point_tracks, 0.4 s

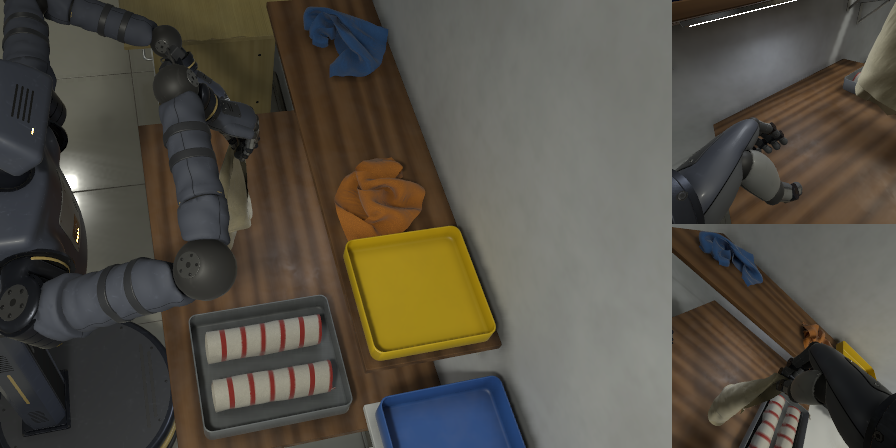R -193 -152 1376, -13 54 83, 94 -21 28, 0, tips 15 48 124, 22 57 127, 4 53 125, -12 46 119, -27 49 110. L -311 -238 1761, -13 84 53, -99 -9 -9, 60, tips 15 -9 125, 21 -84 125, 4 -85 125, -13 -86 121, -28 -87 109. Base. Camera 2424, 12 -53 -84
0: (234.6, 100.2, 1.276)
1: (228.5, 144.0, 1.373)
2: (238.7, 142.1, 1.379)
3: (0.015, 0.048, 0.124)
4: (0.022, 0.057, 0.127)
5: (0.004, 0.053, 0.125)
6: (-0.012, 0.046, 0.119)
7: (-0.027, 0.049, 0.110)
10: (208.7, 78.6, 1.697)
11: (190.3, 123.5, 1.757)
12: (223.6, 126.9, 1.764)
13: (0.015, -0.009, 0.125)
14: (0.021, -0.084, 0.125)
15: (0.004, -0.085, 0.125)
16: (-0.013, -0.086, 0.121)
17: (-0.028, -0.087, 0.109)
base: (0.000, 0.000, 0.000)

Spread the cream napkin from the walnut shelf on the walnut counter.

0: (236.8, 101.0, 1.279)
1: (230.7, 145.1, 1.375)
2: (240.7, 142.6, 1.382)
3: (0.019, 0.080, 0.105)
4: (0.019, 0.032, 0.116)
5: (0.005, 0.045, 0.121)
7: (-0.027, 0.050, 0.109)
10: (209.7, 80.0, 1.700)
11: (192.7, 126.3, 1.755)
12: (224.6, 128.7, 1.763)
13: (0.015, -0.012, 0.125)
14: (0.021, -0.082, 0.125)
15: (0.004, -0.084, 0.125)
16: (-0.013, -0.084, 0.121)
17: (-0.027, -0.086, 0.109)
